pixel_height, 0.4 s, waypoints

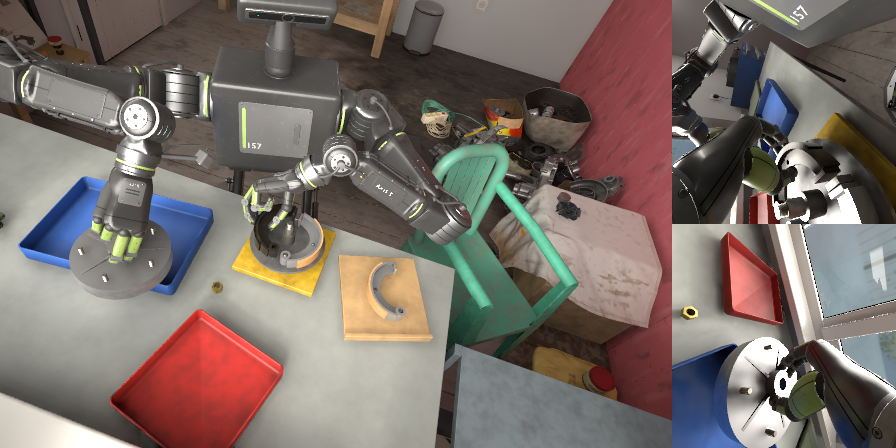R -280 605 415, -42 90 -9, 22 0 -98, 34, tips 16 22 124, 24 71 126, 5 70 125, -10 43 56, -22 41 51. L -47 655 544, -21 87 -45, 94 6 -32, 22, tips 16 -28 124, 23 -66 125, 5 -65 124, -10 -40 59, -21 -40 54. Base. Camera 733, 13 76 64, 99 -16 0

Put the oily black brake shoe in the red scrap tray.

R121242130500500500485t502528491i498486496m500485495r500500500l500500500 L264208115500500500485t501472489i498514496m500513495r500499498l500499498 B500500500
